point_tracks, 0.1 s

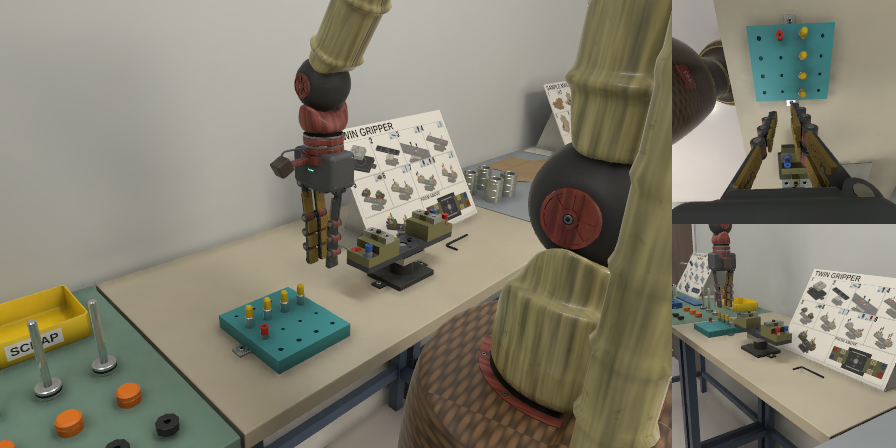R -19 48 861, 0 92 39, -68 -29 67, 22. Camera 504, 1 -93 -38
0: (323.0, 183.9, 0.814)
1: (332.2, 255.6, 0.847)
2: (315.5, 247.5, 0.875)

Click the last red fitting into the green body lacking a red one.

0: (297.3, 201.3, 0.783)
1: (306.9, 275.3, 0.815)
2: (290.4, 266.2, 0.843)
